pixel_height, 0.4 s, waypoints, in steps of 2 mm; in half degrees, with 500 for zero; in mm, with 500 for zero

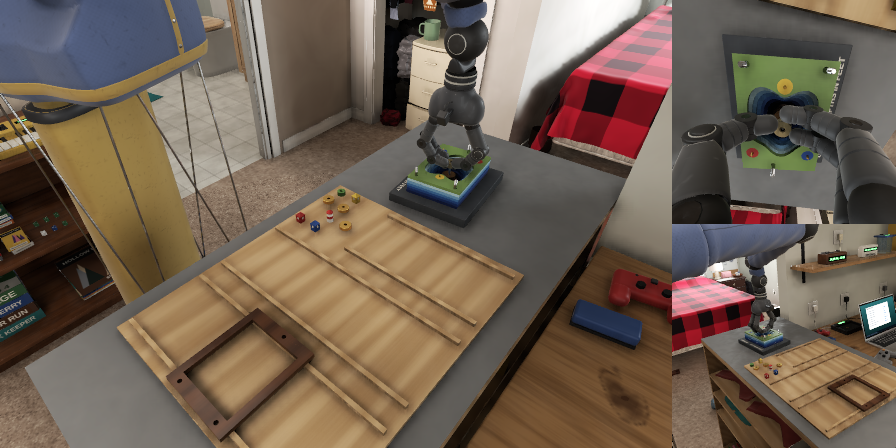R 228 502 818, 1 100 1, -81 0 59, 7, tips 0 -19 160, 15 4 158, -15 18 161. Camera 1438, -2 63 78, 100 4 0

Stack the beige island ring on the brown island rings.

R446168462500500500497t500501499i500500500m500498499
